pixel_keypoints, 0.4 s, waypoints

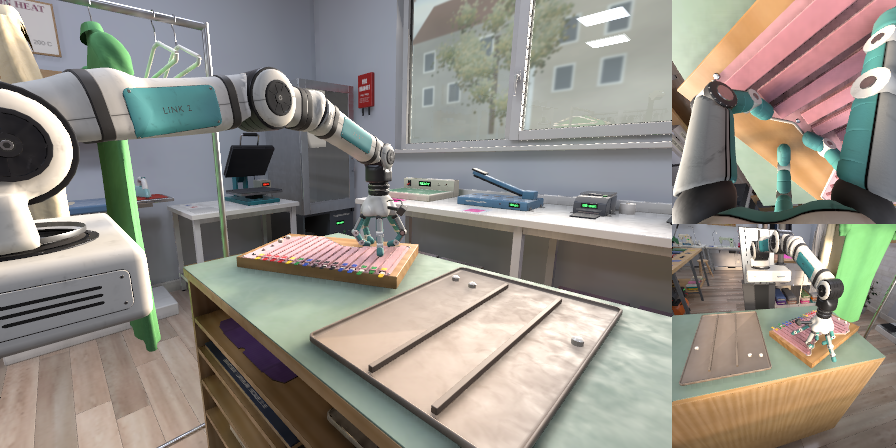R 124 62 959, 3 98 21, -92 -6 40, 50, tips 0 -32 133, 113 -37 129, 17 27 134, -20 28 135, -113 -36 129. Base. Camera 299, -2 -98 -21

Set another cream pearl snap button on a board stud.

R540474476554539470528534479t500497502i500500500m508501503r500500500l500500500
